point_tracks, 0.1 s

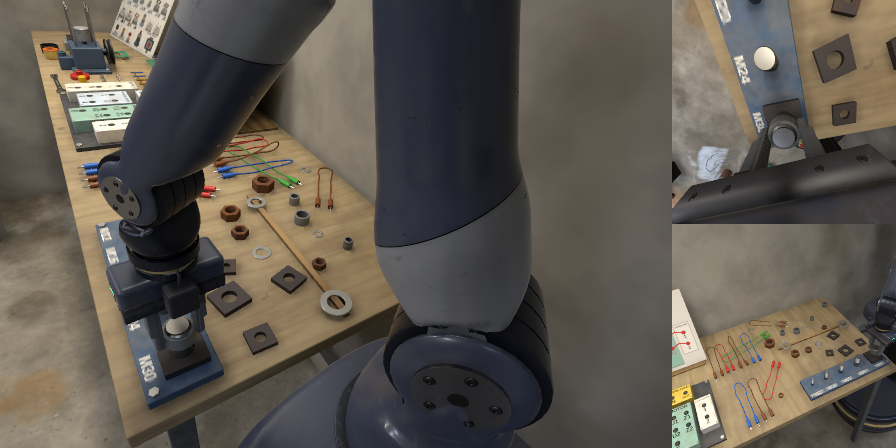R -202 136 469, -15 79 59, 77 -28 58, 39. Base. Camera 483, 15 -79 -59
0: (166.4, 260.6, 0.398)
1: (153.4, 339.5, 0.452)
2: (200.1, 318.7, 0.486)
base: (0.000, 0.000, 0.000)

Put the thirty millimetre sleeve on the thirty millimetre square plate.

0: (167.2, 264.3, 0.401)
1: (170.3, 334.9, 0.466)
2: (186.0, 327.9, 0.478)
